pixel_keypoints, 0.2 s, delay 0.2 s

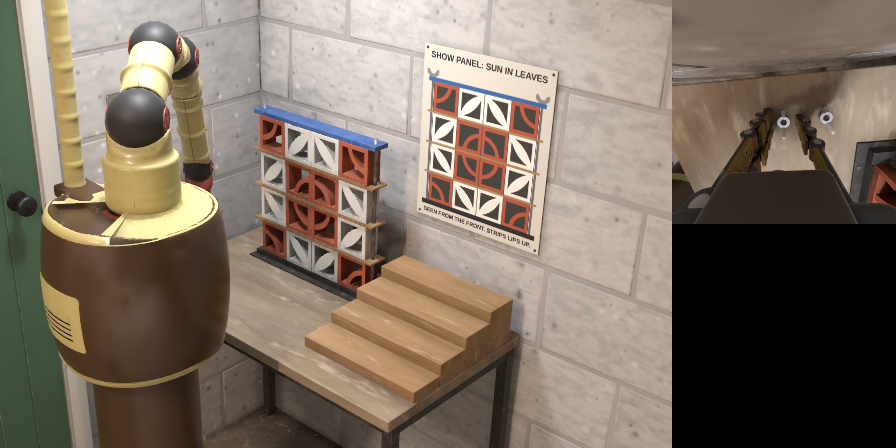R -385 93 2761, 0 91 42, 72 -29 63, 36. Base. Camera 1255, 1 -91 -41

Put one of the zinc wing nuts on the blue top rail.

R365490500364549503371545497 B500500500
